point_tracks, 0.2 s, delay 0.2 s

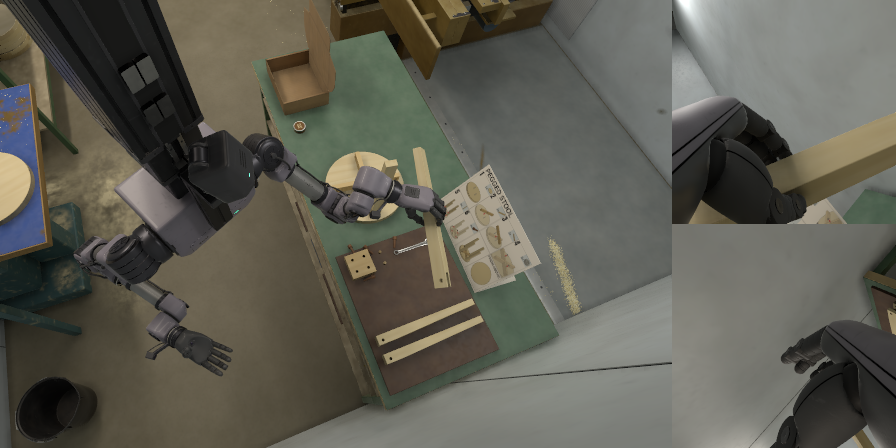R -361 375 1088, 55 -11 -83, 69 61 38, 96, tips 15 -12 123, 26 105 124, 5 106 125, -16 106 122, -40 102 103. L 270 -7 1132, 50 55 67, -84 10 54, 26, tips 16 -28 124, 23 -70 125, 5 -68 125, -12 -66 121, -31 -63 109. Base. Camera 2409, 5 -40 -92
0: (192.8, 351.8, 1.187)
1: (186.4, 348.6, 1.066)
2: (220.8, 368.7, 1.111)
3: (0.015, -0.012, 0.123)
4: (0.026, 0.105, 0.124)
5: (0.005, 0.106, 0.125)
6: (-0.016, 0.106, 0.122)
7: (-0.040, 0.102, 0.103)
10: (414.0, 195.9, 1.051)
11: (421.7, 221.5, 1.144)
12: (437.1, 219.8, 1.119)
13: (0.016, -0.028, 0.124)
14: (0.023, -0.070, 0.125)
15: (0.005, -0.068, 0.125)
16: (-0.012, -0.066, 0.121)
17: (-0.031, -0.063, 0.109)
base: (0.000, 0.000, 0.000)

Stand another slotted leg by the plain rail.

0: (193.0, 351.9, 1.187)
1: (186.7, 348.7, 1.065)
2: (221.1, 368.8, 1.110)
10: (414.3, 195.9, 1.050)
11: (424.5, 221.1, 1.139)
12: (434.9, 219.9, 1.122)
13: (0.019, -0.062, 0.109)
14: (0.022, -0.051, 0.120)
15: (0.005, -0.056, 0.121)
16: (-0.013, -0.062, 0.120)
17: (-0.032, -0.062, 0.109)
base: (-0.027, -0.097, 0.202)
